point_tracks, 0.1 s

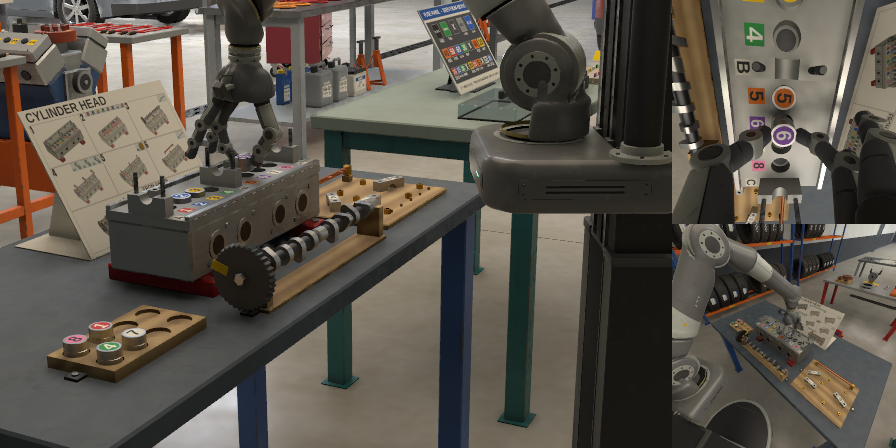R -172 -132 1976, -3 95 31, -89 -17 43, 27, tips 0 -27 175, 30 100 174, 0 23 177, -30 95 176. Base. Camera 614, -1 -96 -29
0: (243.7, 89.6, 1.938)
1: (254.2, 154.6, 1.966)
2: (232.9, 151.0, 1.986)
3: (0.000, -0.027, 0.175)
4: (0.030, 0.100, 0.174)
5: (0.000, 0.023, 0.177)
6: (-0.030, 0.095, 0.176)
base: (0.000, 0.000, 0.000)

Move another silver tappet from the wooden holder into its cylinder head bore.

0: (244.7, 90.7, 1.939)
1: (250.7, 155.2, 1.969)
2: (236.2, 152.6, 1.983)
3: (0.000, 0.004, 0.161)
4: (0.030, 0.100, 0.175)
5: (0.000, -0.025, 0.150)
